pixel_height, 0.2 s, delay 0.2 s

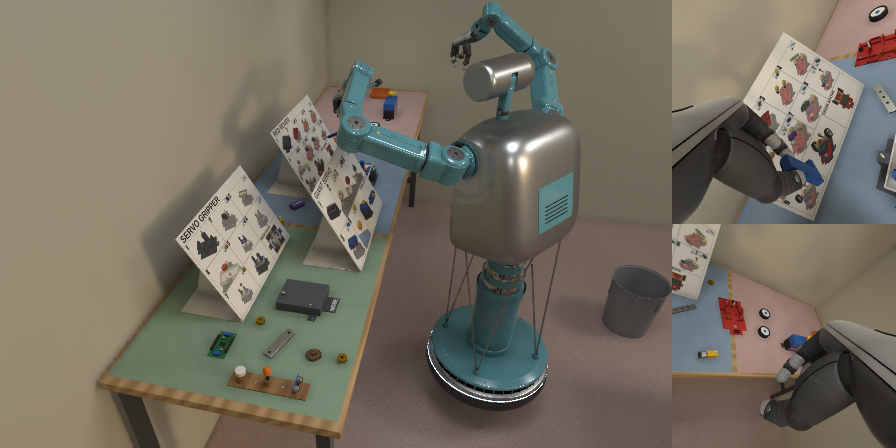R 469 573 1942, 0 100 0, -60 0 80, 15, tips 15 26 124, 15 67 125, 6 44 74. L 12 697 1721, 0 100 -1, 67 0 -74, 6, tips 16 -32 124, 16 -61 126, 6 -45 65. Base. Camera 996, -1 56 83, 100 2 0

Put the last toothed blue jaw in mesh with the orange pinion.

R459064423500500500499t500500500i500500500m500500500 L357126245500464500494t501494498i500507498m500500500 B500500500
